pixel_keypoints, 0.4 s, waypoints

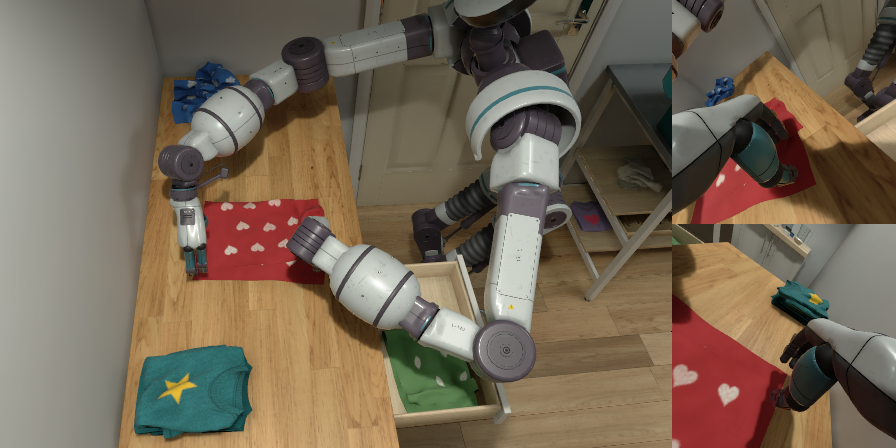R -346 81 1384, -5 61 79, 9 79 -61, 52, tips 21 22 154, 30 94 154, 6 94 155. L -50 79 1404, -6 61 79, 4 80 -60, 53, tips 21 -22 153, 30 -95 155, 6 -95 155. Base. Camera 2019, 5 -61 -79

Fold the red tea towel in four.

R357511518365534518364571515t500499500i500501500m500500500 L480517512478573513480542510t500500500 B500500500
